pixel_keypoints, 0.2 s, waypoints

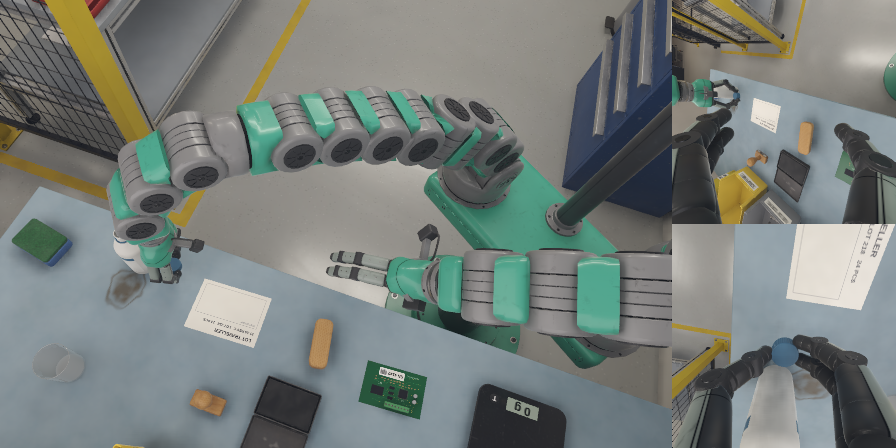R -325 80 929, -7 44 89, -8 89 -45, 21, tips 0 -20 145, 12 18 147, -12 18 147. L 52 86 758, -58 4 81, 77 36 53, 114, tips 0 66 146, 12 -65 147, -12 -65 147. Camera 943, 6 -44 -90

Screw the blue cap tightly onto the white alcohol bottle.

R322496451336529452335548459t500510497i500492498m500493497 L550573522520599506472536518t500495500i500504500m500504500
